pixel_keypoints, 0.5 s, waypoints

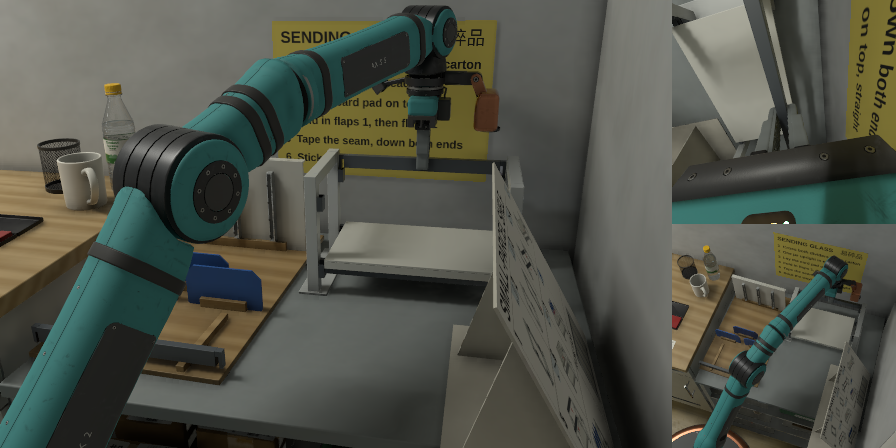R 156 -113 1140, 2 93 36, 21 -36 91, 11. Base. Camera 509, -2 -93 -36

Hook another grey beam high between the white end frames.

R586322506584424511585419501 B500500500
